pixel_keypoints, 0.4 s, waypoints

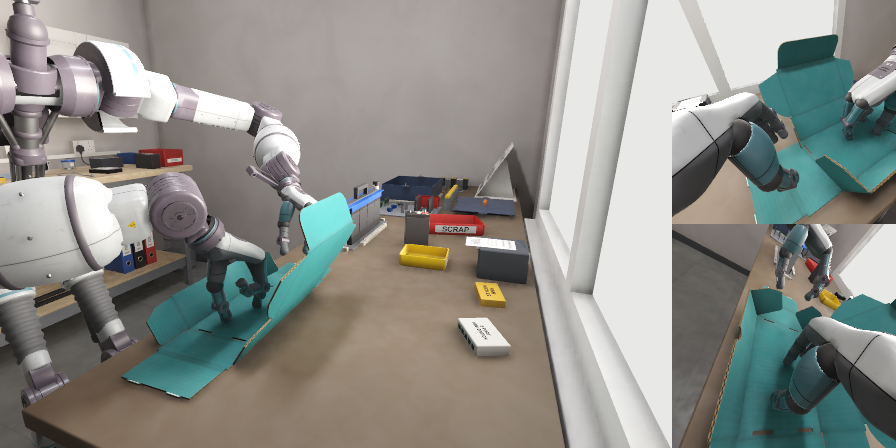R -183 159 733, 1 97 25, 66 -19 72, 30, tips 21 23 153, 22 93 154, 9 54 93. L -93 56 907, -9 97 -22, -81 6 59, 59, tips 22 -18 153, 30 -96 154, 6 -99 154. Base. Camera 364, 0 -97 -26

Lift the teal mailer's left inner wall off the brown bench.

R402547506399638514413628499t501508500i501493500m500499496 L468450499469522527479522531t500488500i500511500m500514500 B500500500
